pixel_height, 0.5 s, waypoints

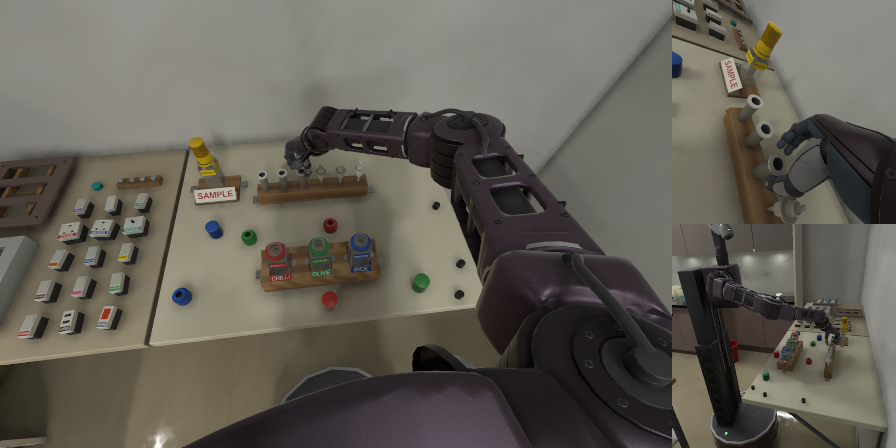R -91 550 513, 1 100 -1, -69 1 72, 35, tips 13 15 104, 20 63 105, 5 63 105, -9 34 56, -18 33 50. Base. Head -19 58. Camera 660, 0 84 54, 100 0 0

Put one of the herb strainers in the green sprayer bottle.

R300170105500500500485t500507500i500491500m500491500r500499499l500500500 E501500
